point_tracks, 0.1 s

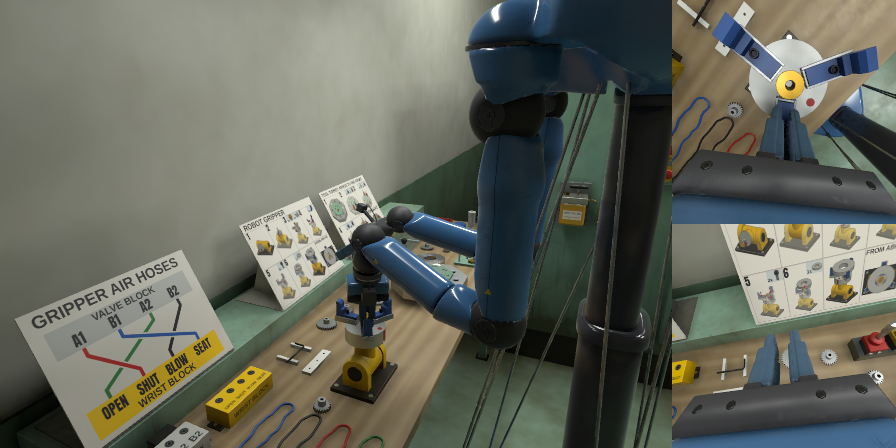R 21 89 1371, -70 46 55, 49 -27 83, 17. L 75 234 1100, 2 89 45, 100 -3 3, 9. Base. Camera 1542, -3 -96 -29
0: (371.3, 235.0, 1.305)
1: (339.1, 254.4, 1.356)
2: (344.8, 250.5, 1.386)
10: (366.6, 278.0, 1.046)
11: (371.7, 319.1, 1.100)
12: (359.9, 319.5, 1.100)
base: (0.000, 0.000, 0.000)

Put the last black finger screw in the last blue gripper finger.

0: (371.4, 234.9, 1.305)
1: (339.2, 254.3, 1.356)
2: (344.9, 250.4, 1.386)
10: (366.8, 278.0, 1.046)
11: (375.1, 318.9, 1.101)
12: (357.1, 319.6, 1.100)
